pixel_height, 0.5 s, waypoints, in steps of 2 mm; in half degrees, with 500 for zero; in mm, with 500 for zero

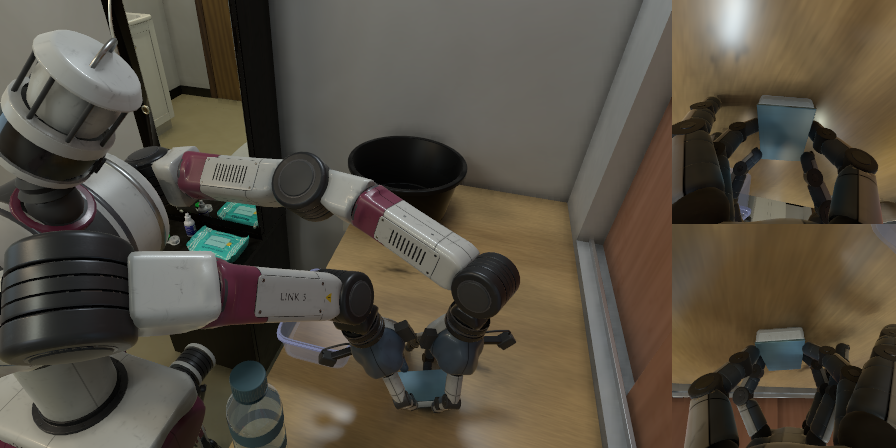R 113 634 425, 47 88 3, -7 0 100, 49, tips 0 -38 145, 23 102 130, 0 29 146, -23 98 133. L 160 646 425, -18 98 0, 7 1 -100, 49, tips 0 34 144, 23 -77 145, 0 -32 146, -23 -80 145. Camera 1462, 0 59 80, 100 0 0

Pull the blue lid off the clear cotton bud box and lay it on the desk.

R405380413500500500471t500526494i500489509m500464486r500491506 L432387405500500500485t500470490i500500500m500543482r500500500
